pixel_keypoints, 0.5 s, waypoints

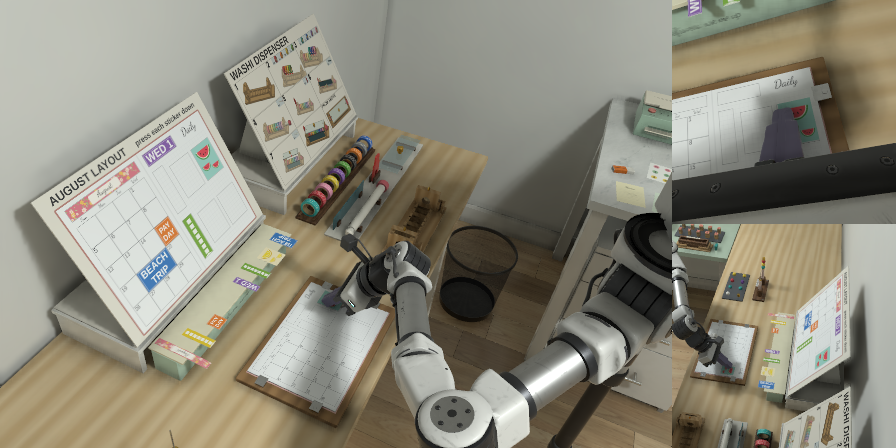R -13 154 1172, -62 37 69, 43 -57 70, 0. Camera 908, 7 -76 -65

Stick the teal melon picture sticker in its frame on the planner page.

R534583495492617494498604497
